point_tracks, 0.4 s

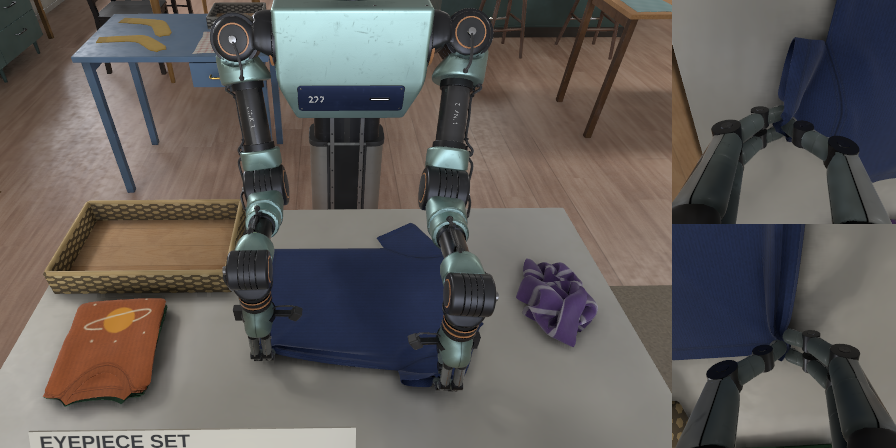R -144 256 987, 2 75 66, 1 66 -75, 0, tips 0 -6 142, 12 7 145, -12 8 145. L 205 295 921, -4 78 63, -1 -63 78, 0, tips 0 5 142, 12 -4 144, -12 -6 144. Base. Camera 872, 0 -75 -66
0: (257.4, 310.4, 0.908)
1: (265.5, 343.2, 0.995)
2: (264.5, 351.5, 0.980)
3: (0.000, -0.006, 0.142)
4: (0.012, 0.007, 0.145)
5: (-0.012, 0.008, 0.145)
10: (454.2, 337.9, 0.845)
11: (441.2, 372.4, 0.928)
12: (443.1, 381.6, 0.913)
13: (0.000, 0.005, 0.142)
14: (0.012, -0.004, 0.144)
15: (-0.012, -0.006, 0.144)
base: (0.000, 0.000, 0.000)

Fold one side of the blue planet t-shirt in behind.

0: (256.7, 305.3, 0.909)
1: (265.5, 339.1, 0.994)
2: (264.5, 347.3, 0.979)
3: (0.000, 0.015, 0.128)
4: (0.012, -0.010, 0.135)
5: (-0.012, -0.010, 0.135)
10: (456.1, 313.7, 0.852)
11: (440.9, 352.8, 0.931)
12: (442.9, 361.3, 0.915)
13: (0.000, -0.017, 0.129)
14: (0.012, 0.013, 0.135)
15: (-0.012, 0.012, 0.135)
